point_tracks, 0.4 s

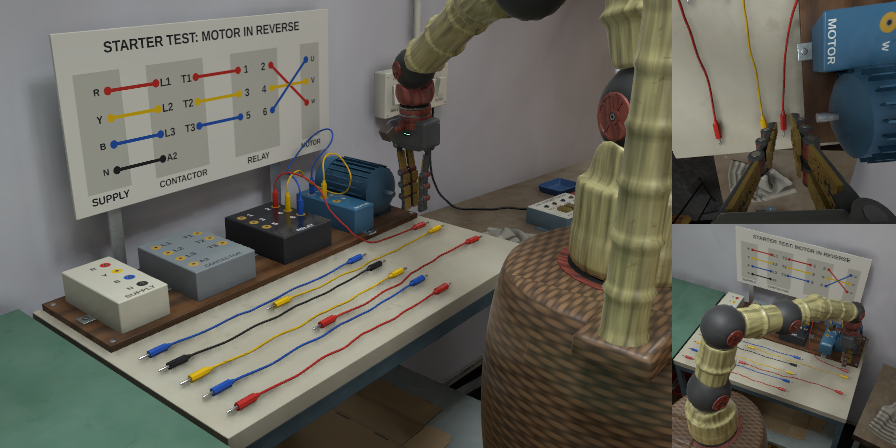R 168 -50 1522, 6 92 40, -70 -25 67, 20. Base. Camera 561, -1 -93 -35
0: (414.6, 144.3, 1.475)
1: (422.8, 201.4, 1.509)
2: (408.0, 197.1, 1.536)
base: (0.000, 0.000, 0.000)

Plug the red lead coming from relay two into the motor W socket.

0: (414.1, 144.5, 1.473)
1: (422.3, 201.6, 1.507)
2: (407.6, 197.3, 1.534)
